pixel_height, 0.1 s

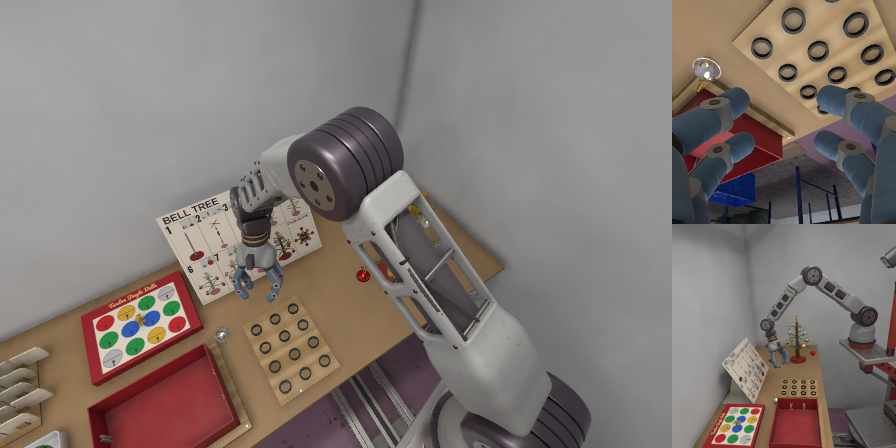R -192 756 393, -4 93 -38, 99 -1 -11, 45, tips 19 -31 146, 18 31 147, -18 31 147, -18 -31 147. Base. Camera 939, 0 78 63, 100 0 0

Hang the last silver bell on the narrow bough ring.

R240300150499488500499t500500500i500500500m500500500r500500500 B500500500
